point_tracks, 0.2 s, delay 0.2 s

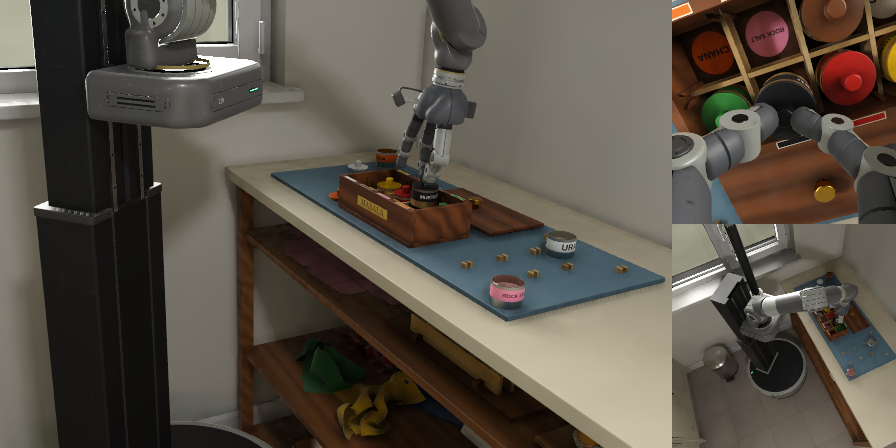R 180 -100 1496, -17 93 31, -15 -34 93, 9, tips 0 -17 175, 30 94 176, 0 15 177, -30 94 177. Base. Camera 516, 4 -94 -33
0: (439.6, 112.7, 1.458)
1: (428.4, 174.3, 1.482)
2: (424.6, 170.4, 1.509)
3: (0.000, -0.017, 0.175)
4: (0.030, 0.094, 0.176)
5: (0.000, 0.015, 0.177)
6: (-0.030, 0.094, 0.177)
base: (0.000, 0.000, 0.000)

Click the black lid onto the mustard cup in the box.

0: (437.5, 130.6, 1.471)
1: (426.0, 190.8, 1.498)
2: (423.4, 187.9, 1.517)
3: (0.000, -0.001, 0.169)
5: (0.000, -0.009, 0.166)
